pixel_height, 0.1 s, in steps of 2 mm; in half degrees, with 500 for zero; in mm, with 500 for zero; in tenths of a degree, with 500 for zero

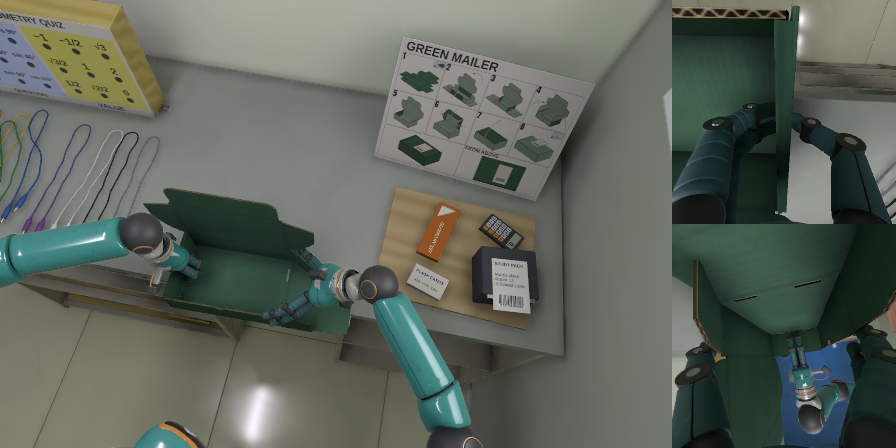R -83 943 294, -77 61 19, -31 -10 -94, 126, tips 0 -82 142, 12 82 142, -12 79 144. L -318 992 338, 2 100 4, -98 1 20, 9, tips 0 13 142, 12 -14 144, -12 -13 144. Base. Camera 1855, 2 91 42, 100 -3 0

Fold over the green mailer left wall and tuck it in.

R284283456500500500500t500502502i500498501m500499500 L181270431500500500503t500500500i500498500m500498500
